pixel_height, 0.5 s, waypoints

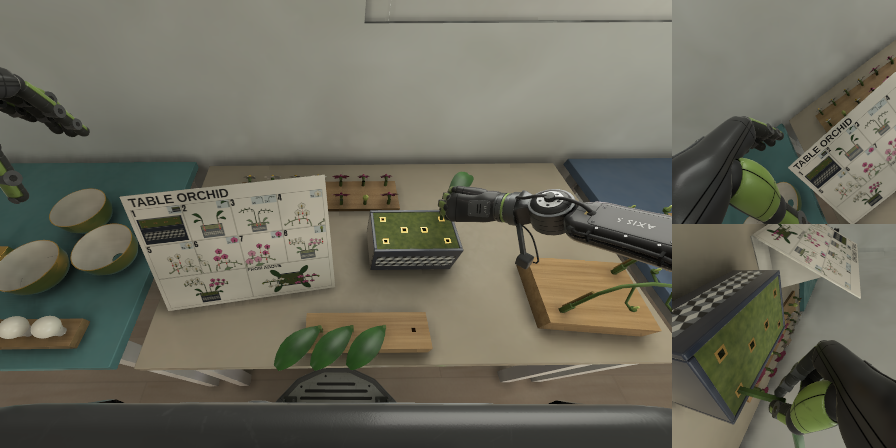R 277 525 431, -3 66 75, -100 1 -5, 0, tips 16 36 124, 17 54 126, 7 45 65, -10 43 57, -22 41 52. L -352 223 261, 0 100 0, 0 0 -100, 96, tips 15 12 123, 21 -106 124, 4 -106 125, -13 -107 122, -28 -104 102. Base. Head 0 54. Camera 683, 0 81 58, 100 0 0

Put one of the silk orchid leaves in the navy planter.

R444210142505499500501t501506498i501495499m500500500r500500499l500500500 L047156460500500500500 B500500500
